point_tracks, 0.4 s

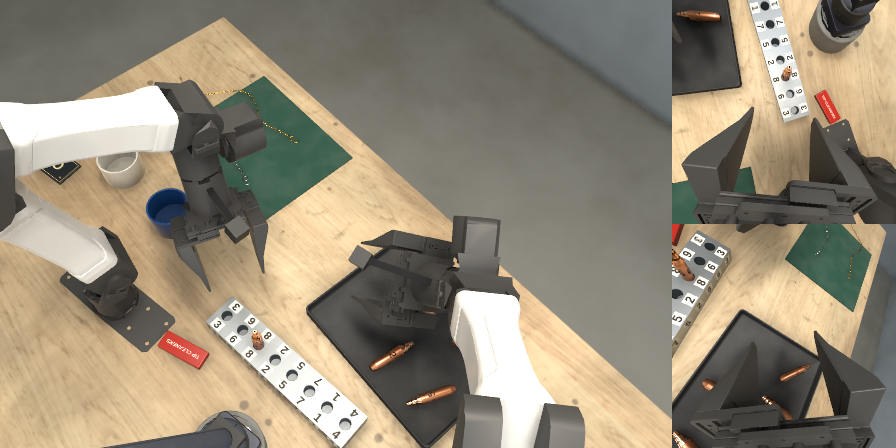R 39 67 890, -52 -6 85, 18 -98 5, 75. L -142 70 874, 18 84 51, -93 31 -19, 75. Camera 1759, 0 -50 -86
0: (415.2, 281.4, 0.788)
1: (356.5, 302.8, 0.888)
2: (368.5, 237.3, 0.892)
10: (209.7, 199.6, 0.812)
11: (200.6, 284.3, 0.865)
12: (265.8, 262.3, 0.883)

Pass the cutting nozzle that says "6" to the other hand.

done
